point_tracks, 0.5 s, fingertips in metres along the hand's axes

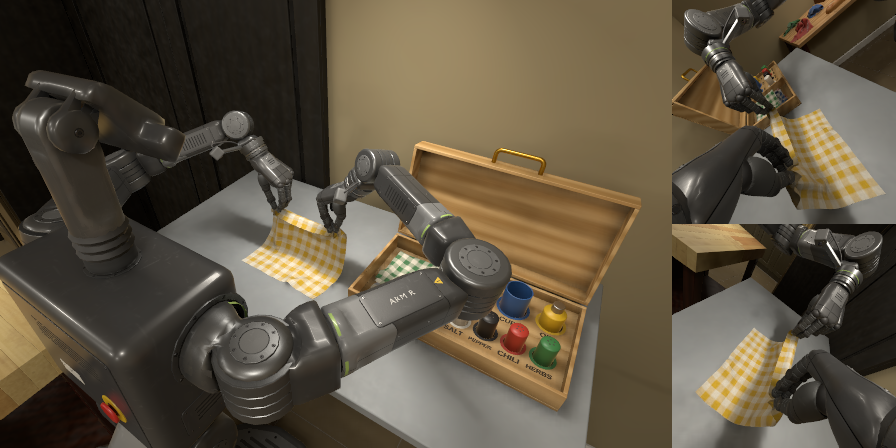R -9 6 929, 1 79 62, -80 -36 47, 0, tips 14 38 125, 24 47 125, 6 49 126, -10 43 56, -22 42 51. L -156 -49 1003, 1 79 62, -86 -31 40, 0, tips 16 -40 125, 23 -59 124, 7 -53 127, -10 -43 56, -22 -42 51. Base. Camera 724, -1 -79 -62
0: (330.9, 183.7, 0.855)
1: (334.8, 227.1, 0.924)
2: (328.2, 224.1, 0.934)
3 thumb: (0.014, 0.038, 0.125)
4 index: (0.024, 0.047, 0.125)
5 middle: (0.006, 0.049, 0.126)
6 ring: (-0.010, 0.043, 0.056)
7 little: (-0.022, 0.042, 0.051)
10: (270.7, 164.1, 0.929)
11: (272.5, 203.3, 1.007)
12: (278.7, 205.5, 0.999)
13 thumb: (0.016, -0.040, 0.125)
14 index: (0.023, -0.059, 0.124)
15 middle: (0.007, -0.053, 0.127)
16 ring: (-0.010, -0.043, 0.056)
17 little: (-0.022, -0.042, 0.051)
base: (0.000, 0.000, 0.000)

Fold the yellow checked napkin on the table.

0: (339.1, 188.3, 0.893)
1: (342.4, 229.6, 0.963)
2: (336.0, 226.7, 0.972)
3 thumb: (0.016, 0.051, 0.120)
4 index: (0.022, 0.042, 0.122)
5 middle: (0.005, 0.041, 0.122)
6 ring: (-0.010, 0.042, 0.056)
7 little: (-0.021, 0.042, 0.051)
10: (280.5, 168.9, 0.969)
11: (281.7, 206.2, 1.047)
12: (287.6, 208.3, 1.039)
13 thumb: (0.016, -0.053, 0.121)
14 index: (0.023, -0.057, 0.124)
15 middle: (0.006, -0.044, 0.123)
17 little: (-0.021, -0.041, 0.052)
